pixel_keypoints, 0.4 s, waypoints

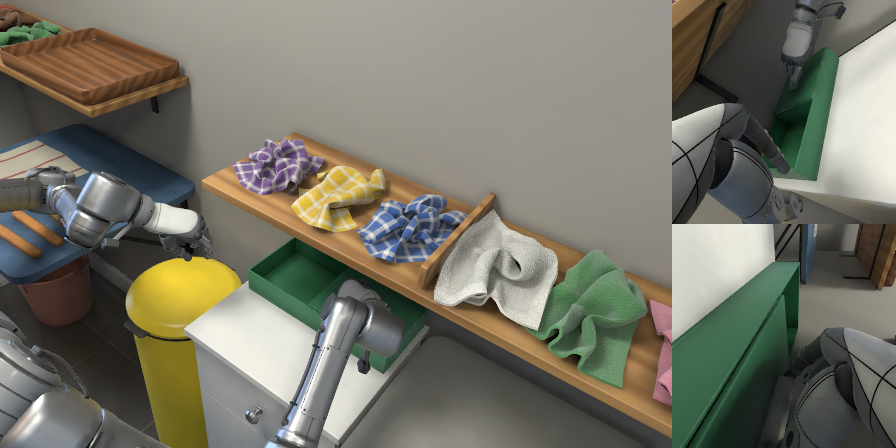R 72 167 1139, 43 8 90, -78 -47 42, 50, tips 11 6 134, 17 95 136, 7 48 68, -11 46 60. L -300 68 1123, 12 60 79, -99 13 5, 14, tips 15 -29 134, 16 -72 136, 7 -47 80, -11 -43 71. Base. Camera 1637, 7 -80 -60

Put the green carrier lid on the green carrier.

R509618499541624502521604496t503537495i503464495m500500500r500499502 L341495500354547500367544500t499500500i501500500m500500500r500500500 B500500500
